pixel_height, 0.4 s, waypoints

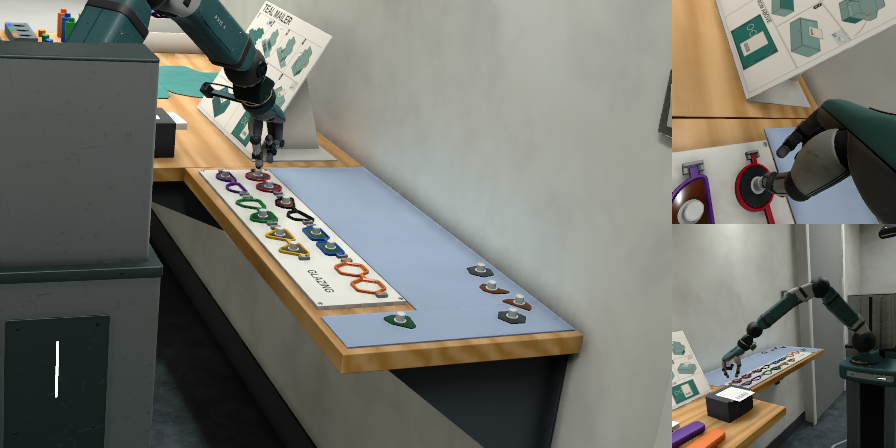R -73 614 2101, 3 100 3, 47 -5 88, 12, tips 15 28 124, 15 66 125, 6 43 74. Base. Camera 653, 4 33 94, 99 -11 0

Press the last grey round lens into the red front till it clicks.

R263159038500500500499t500500500i500500500m500500500 B500500500
